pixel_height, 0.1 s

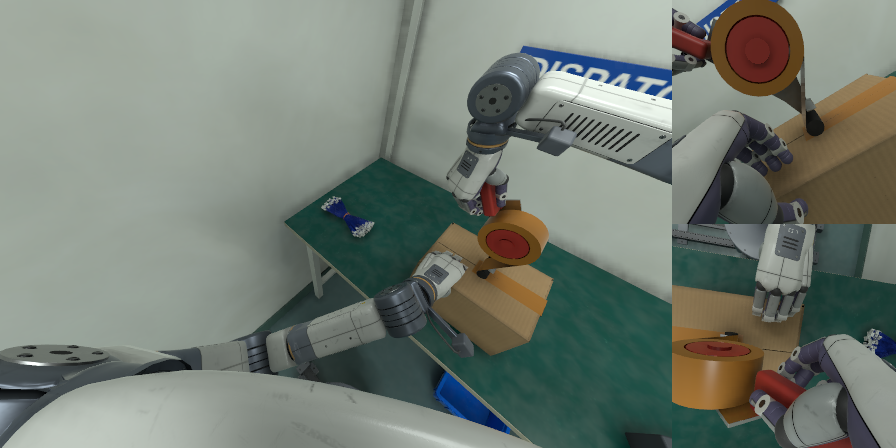R 319 326 341, 74 65 15, -62 75 -23, 6, tips 39 40 118, 24 69 125, 7 52 116, -14 26 89, -17 23 77. L 271 498 240, 46 85 27, -60 52 -61, 36, tips 15 -21 125, 21 -72 125, 4 -72 125, -13 -74 121, -27 -75 109. Base. Camera 664, 0 77 64, 100 0 0

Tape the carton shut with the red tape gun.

R469191335499500498494t486528486i499485495m499493495r500499497l503500498 L447282158500500500501i500501500m499501500r500500500l500500500 B500500500
